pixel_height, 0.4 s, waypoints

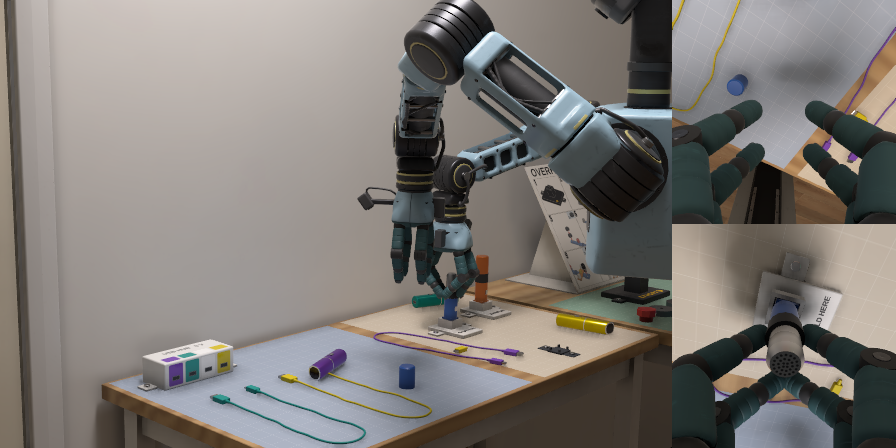R 211 456 1888, -1 100 0, 88 1 -48, 19, tips 19 -17 130, 19 18 131, -19 5 127, -19 -5 127. L 127 365 1645, 0 100 0, 22 0 97, 29, tips 19 22 131, 19 -23 131, -19 -23 131, -19 23 131. Base. Camera 536, 0 17 99, 100 -1 0

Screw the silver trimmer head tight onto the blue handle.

R443290080500543500485t500521490i500467483m500481489r500519489 L412271171500500500501i500500500m500500500r500500500 B500500500
